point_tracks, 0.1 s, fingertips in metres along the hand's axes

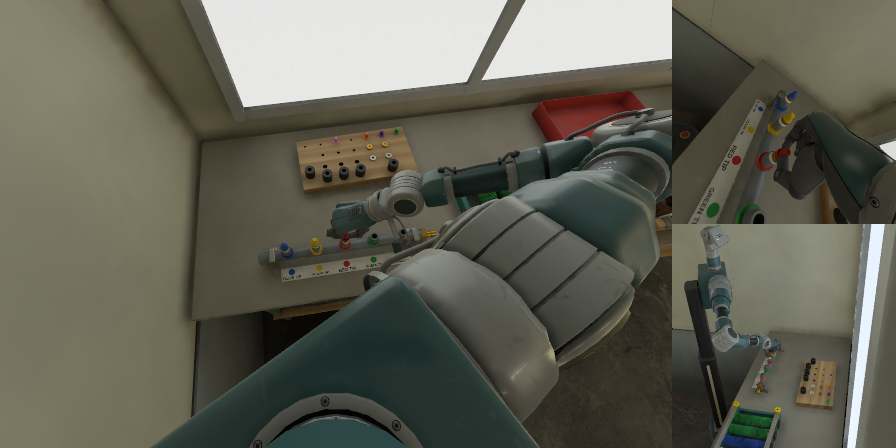R 24 34 690, -7 40 91, -100 1 -8, 1, tips 17 34 106, 18 56 108, 7 44 65, -10 42 58, -22 41 52. Base. Head -34 66. Camera 755, 0 -41 -91
0: (349.4, 216.4, 0.580)
1: (348.1, 235.8, 0.691)
2: (340.0, 235.9, 0.689)
3 thumb: (0.017, 0.034, 0.106)
4 index: (0.018, 0.056, 0.108)
5 middle: (0.007, 0.044, 0.065)
6 ring: (-0.010, 0.042, 0.058)
7 little: (-0.022, 0.041, 0.052)
base: (0.000, 0.000, 0.000)
head: (-0.602, 1.151)

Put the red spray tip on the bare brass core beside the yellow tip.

0: (349.2, 217.2, 0.583)
1: (347.7, 236.4, 0.694)
2: (340.1, 236.5, 0.692)
3 thumb: (0.017, 0.036, 0.105)
4 index: (0.019, 0.052, 0.105)
6 ring: (-0.010, 0.041, 0.058)
